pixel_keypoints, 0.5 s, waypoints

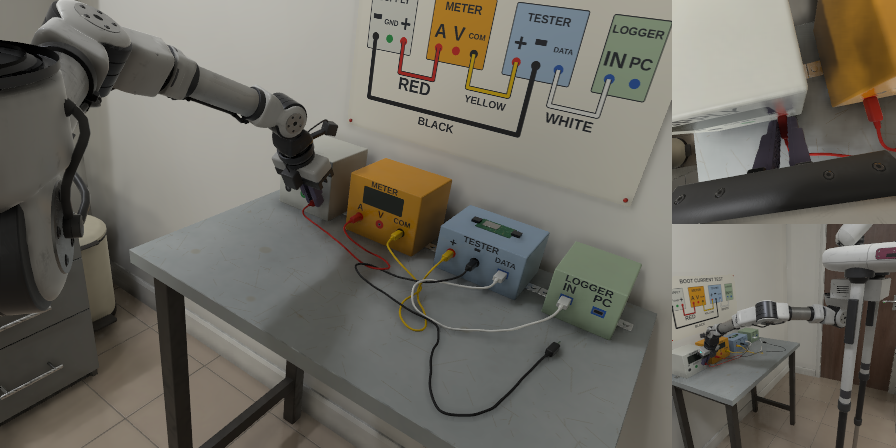R -45 -53 1075, 21 61 76, 80 34 -49, 11. Base. Camera 500, 9 -89 -46

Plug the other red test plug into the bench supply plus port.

R462401501469456504486467496 B500500500
